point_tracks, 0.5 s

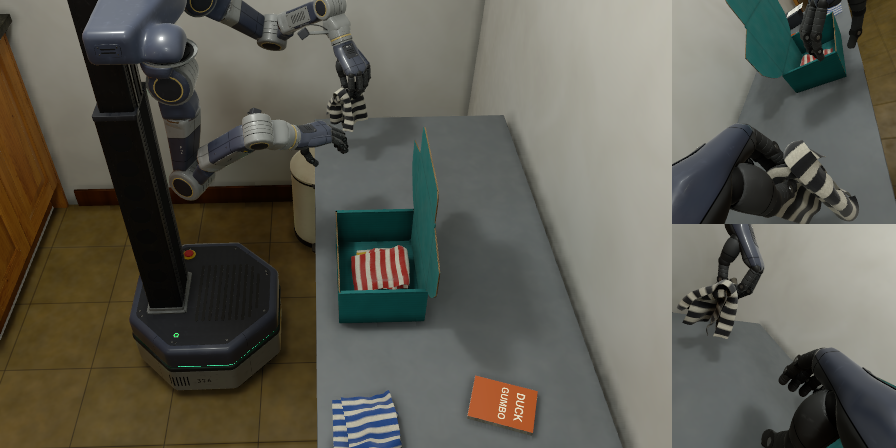R -25 -177 1708, 33 52 79, 78 -62 8, 55, tips 15 12 124, 21 82 125, 4 82 126, -13 82 122, -28 85 110. L 35 -358 1879, 2 73 68, -54 -57 62, 0, tips 16 -41 123, 22 -56 125, 4 -55 125, -13 -51 122, -28 -52 109. Base. Camera 2044, 0 -72 -69
0: (307.4, 121.6, 1.614)
1: (313.2, 161.3, 1.705)
2: (336.6, 143.1, 1.711)
3: (0.015, 0.012, 0.124)
4: (0.021, 0.082, 0.125)
5: (0.004, 0.082, 0.126)
6: (-0.013, 0.082, 0.122)
7: (-0.028, 0.085, 0.110)
10: (347.7, 53.6, 1.797)
11: (345.9, 91.2, 1.885)
12: (349.8, 94.5, 1.873)
13: (0.016, -0.041, 0.123)
14: (0.022, -0.056, 0.125)
15: (0.004, -0.055, 0.125)
16: (-0.013, -0.051, 0.122)
17: (-0.028, -0.052, 0.109)
base: (0.000, 0.000, 0.000)

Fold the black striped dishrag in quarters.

0: (303.5, 124.7, 1.626)
1: (310.5, 163.5, 1.719)
2: (333.6, 144.3, 1.724)
4: (0.021, 0.083, 0.125)
7: (-0.028, 0.084, 0.110)
10: (346.9, 60.3, 1.807)
11: (344.7, 97.8, 1.894)
12: (350.2, 100.3, 1.884)
13: (0.016, -0.051, 0.119)
14: (0.021, -0.049, 0.122)
15: (0.004, -0.051, 0.123)
16: (-0.013, -0.052, 0.122)
